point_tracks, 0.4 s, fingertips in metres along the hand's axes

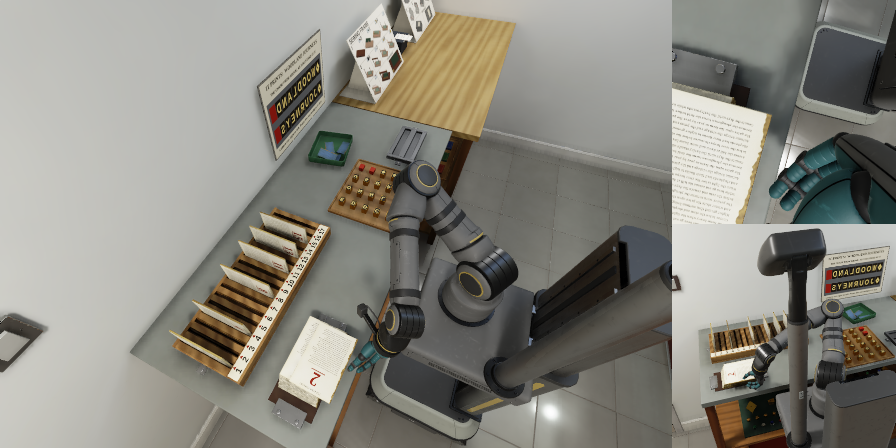R 46 340 756, -71 68 18, 47 28 84, 22, tips 13 22 105, 17 57 105, 4 57 105. Base. Camera 887, -4 -59 -81
0: (391.8, 334.7, 0.734)
1: (350.5, 366.4, 0.738)
2: (357.9, 364.7, 0.773)
3 thumb: (0.013, 0.022, 0.105)
4 index: (0.017, 0.057, 0.105)
5 middle: (0.004, 0.057, 0.105)
base: (0.000, 0.000, 0.000)

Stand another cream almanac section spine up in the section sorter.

0: (378.6, 331.0, 0.757)
1: (338.9, 361.8, 0.762)
2: (346.1, 360.4, 0.795)
3 thumb: (0.013, 0.025, 0.105)
4 index: (0.017, 0.055, 0.105)
5 middle: (0.004, 0.054, 0.105)
